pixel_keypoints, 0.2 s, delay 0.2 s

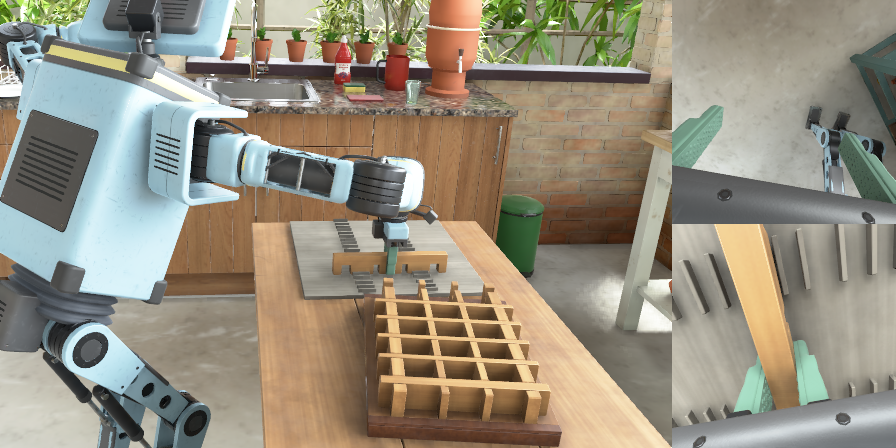R 124 99 1611, -5 93 37, 14 37 -92, 20. L -559 -322 2003, -5 93 37, 77 27 -58, 110. Base. Camera 706, 5 -93 -37

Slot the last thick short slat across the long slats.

R557471492552541487553545498 L305271500
